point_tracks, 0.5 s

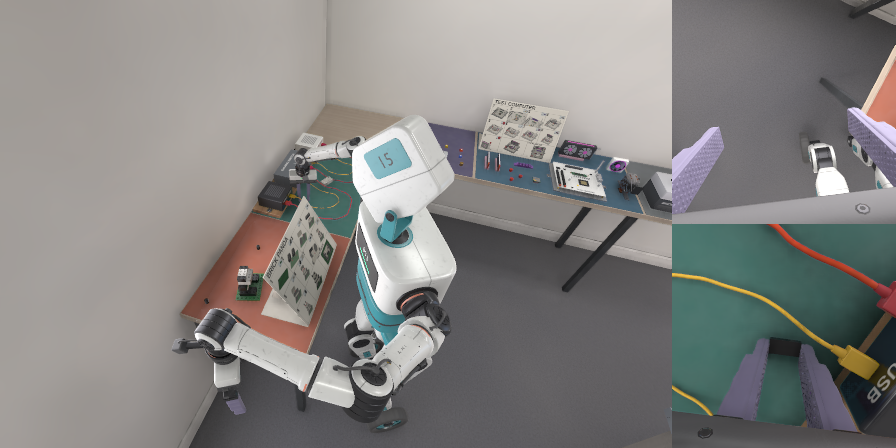R -163 -131 1784, -3 69 73, -100 4 -8, 31. L -235 376 846, -4 69 73, -21 -71 67, 128. Base. Camera 2029, 4 -69 -73
0: (302.2, 179.1, 1.697)
1: (308.1, 197.2, 1.786)
2: (298.0, 197.5, 1.782)
10: (228.9, 357.9, 0.759)
11: (237.2, 348.9, 0.895)
12: (238.9, 410.8, 0.797)
base: (0.000, 0.000, 0.000)

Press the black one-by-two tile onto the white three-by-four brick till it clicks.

0: (299.1, 168.5, 1.624)
1: (305.1, 188.2, 1.711)
2: (295.1, 188.1, 1.709)
10: (228.9, 357.9, 0.759)
11: (237.2, 348.9, 0.895)
12: (239.0, 410.8, 0.797)
